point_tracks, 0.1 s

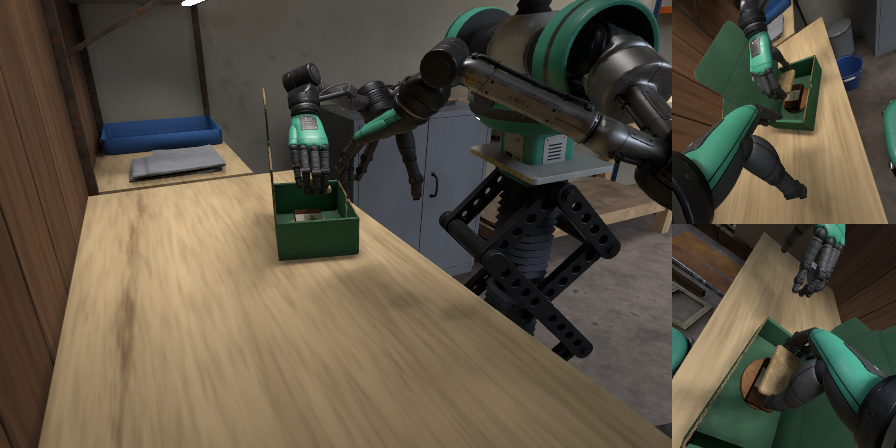R -38 -86 911, 1 92 39, 18 39 -91, 81, tips 15 -3 124, 21 92 125, 5 94 125, -13 93 122, -27 90 109. L 80 -67 734, 0 92 40, 72 27 -64, 96, tips 15 17 120, 21 -109 123, 4 -112 122, -12 -112 118, -28 -110 99. Base. Camera 1241, -1 -92 -40
0: (315.3, 122.9, 0.864)
1: (313.6, 174.5, 0.957)
2: (320.4, 189.1, 0.866)
3: (0.015, -0.003, 0.124)
4: (0.021, 0.092, 0.125)
5: (0.005, 0.094, 0.125)
6: (-0.013, 0.093, 0.122)
7: (-0.027, 0.090, 0.109)
10: (385.8, 109.1, 0.686)
11: (411.8, 190.6, 0.697)
12: (356.7, 175.5, 0.771)
13: (0.015, 0.017, 0.120)
14: (0.021, -0.109, 0.123)
15: (0.004, -0.112, 0.122)
16: (-0.012, -0.112, 0.118)
17: (-0.028, -0.110, 0.099)
base: (0.000, 0.000, 0.000)

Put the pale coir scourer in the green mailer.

0: (308.7, 139.5, 0.879)
1: (308.3, 189.7, 0.965)
2: (313.2, 203.3, 0.887)
3: (0.015, 0.012, 0.125)
4: (0.020, 0.083, 0.125)
5: (0.005, 0.091, 0.124)
6: (-0.012, 0.091, 0.122)
10: (385.6, 109.2, 0.686)
11: (411.6, 190.6, 0.697)
12: (356.4, 175.5, 0.771)
13: (0.015, 0.018, 0.119)
14: (0.021, -0.111, 0.121)
15: (0.004, -0.113, 0.122)
16: (-0.012, -0.113, 0.118)
17: (-0.029, -0.110, 0.099)
